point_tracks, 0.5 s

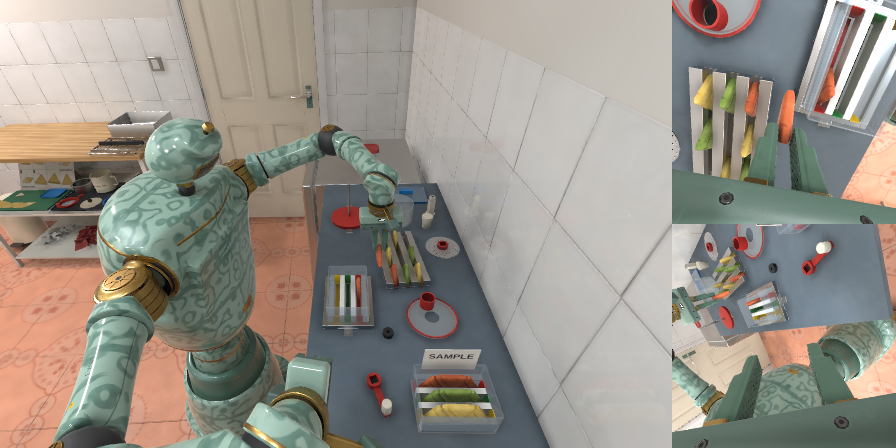R -22 234 498, 14 15 98, -11 98 -13, 46. L 124 60 965, 5 80 60, -100 5 2, 14. Base. Camera 790, -4 -80 -59
0: (300.5, 414.9, 0.380)
1: (322.8, 358.3, 0.502)
2: (317.5, 405.3, 0.493)
10: (379.7, 209.5, 0.894)
11: (372.5, 244.4, 0.966)
12: (384.3, 243.9, 0.965)
base: (0.000, 0.000, 0.000)

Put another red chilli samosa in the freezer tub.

0: (300.6, 415.1, 0.380)
1: (322.9, 358.4, 0.502)
2: (317.6, 405.4, 0.493)
10: (359.2, 240.1, 0.824)
11: (353.4, 275.3, 0.896)
12: (365.0, 275.2, 0.894)
